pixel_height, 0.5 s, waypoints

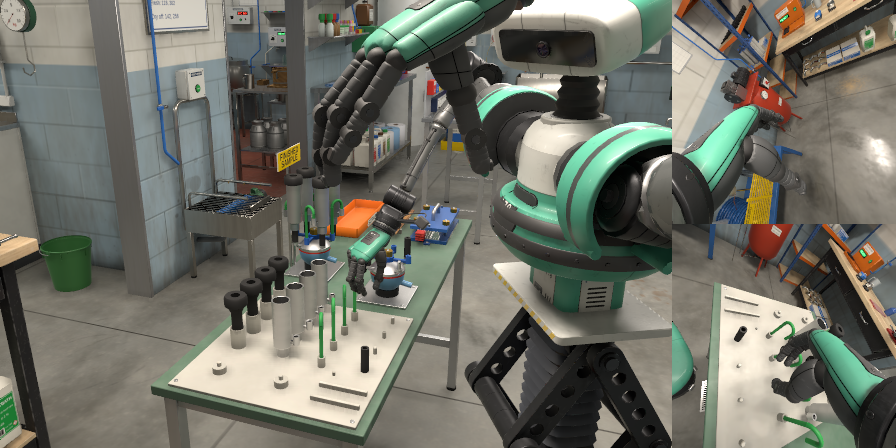R 72 629 1314, 1 100 0, -82 1 -58, 27, tips 15 26 124, 24 68 125, 6 68 125, -10 40 66, -22 39 59. L 53 111 453, 0 100 -1, 99 0 11, 96, tips 15 12 123, 21 -106 124, 4 -106 125, -13 -107 122, -28 -104 102. Base. Camera 780, 0 34 94, 100 1 0

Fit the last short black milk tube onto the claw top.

R367338082500492499499t500500500i500499500m500500500r500500500l500500499 L405161669 B500500500
